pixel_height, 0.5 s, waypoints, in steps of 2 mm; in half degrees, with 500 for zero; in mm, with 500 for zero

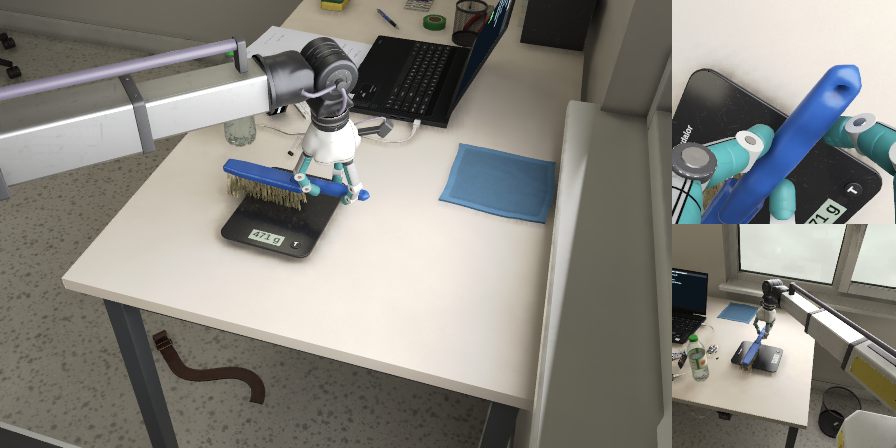R 0 716 910, 4 99 14, -33 14 -93, 37, tips 0 -15 150, 28 18 146, -28 15 145. Camera 1544, 0 66 75, 100 -1 0

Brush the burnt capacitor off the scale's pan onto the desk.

R310223414499499500485t500521489i495484496m505487497
